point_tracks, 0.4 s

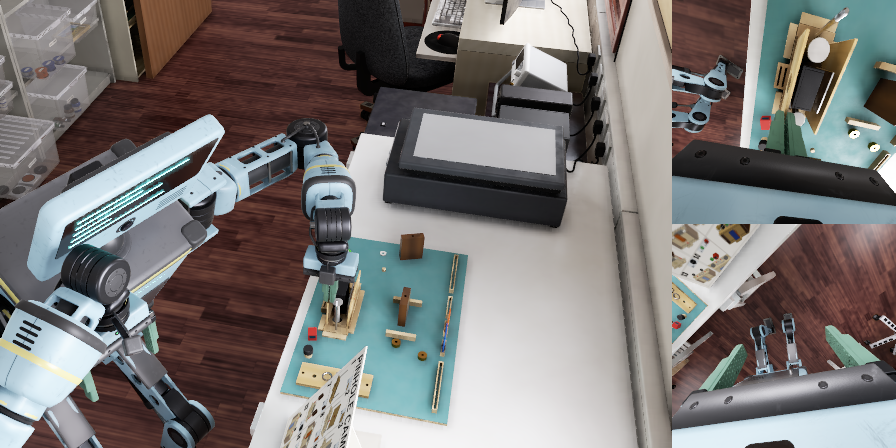R -338 229 1153, -1 76 65, -62 50 -61, 110. L -14 158 1613, -3 76 65, 98 17 -14, 3. Base. Camera 1257, 1 -76 -65
0: (107.1, 315.8, 1.075)
1: (152.9, 342.6, 1.192)
2: (87.7, 393.8, 1.113)
10: (330.4, 254.9, 1.535)
11: (333.8, 295.3, 1.611)
12: (323.8, 293.4, 1.615)
base: (0.000, 0.000, 0.000)

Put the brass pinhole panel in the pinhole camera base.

10: (330.4, 256.1, 1.537)
11: (337.0, 296.9, 1.612)
12: (320.5, 293.8, 1.618)
